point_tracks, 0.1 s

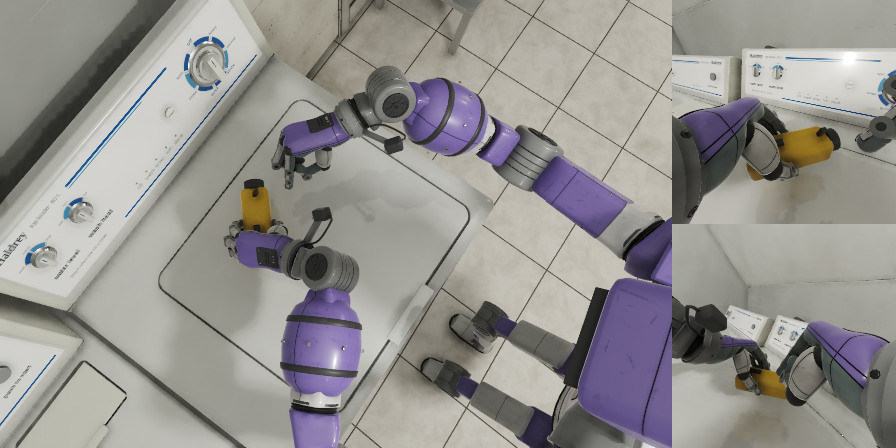R -78 -71 812, -37 66 66, -90 -8 -43, 0, tips 21 44 80, 17 48 125, 6 44 74, -10 40 66. L -147 3 878, -18 -34 92, 98 -11 15, 46, tips 14 -14 124, 21 -76 125, 4 -76 125, -13 -75 122. Camera 948, 0 -19 -98
0: (313.2, 126.1, 0.733)
1: (294.8, 182.0, 0.816)
2: (283.8, 180.7, 0.808)
3: (0.021, 0.044, 0.080)
4: (0.017, 0.048, 0.125)
5: (0.006, 0.044, 0.074)
6: (-0.010, 0.040, 0.066)
10: (257.7, 250.1, 0.767)
11: (273.7, 222.8, 0.883)
12: (237.7, 226.7, 0.873)
13: (0.014, -0.014, 0.124)
14: (0.021, -0.076, 0.125)
15: (0.004, -0.076, 0.125)
16: (-0.013, -0.075, 0.122)

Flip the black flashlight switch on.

0: (308.6, 130.8, 0.747)
1: (292.3, 184.8, 0.832)
2: (281.5, 184.0, 0.823)
5: (0.006, 0.043, 0.075)
10: (273.5, 256.2, 0.759)
11: (283.2, 228.3, 0.874)
12: (255.0, 231.9, 0.866)
13: (0.016, -0.047, 0.116)
14: (0.021, -0.054, 0.120)
15: (0.004, -0.068, 0.122)
16: (-0.012, -0.071, 0.121)
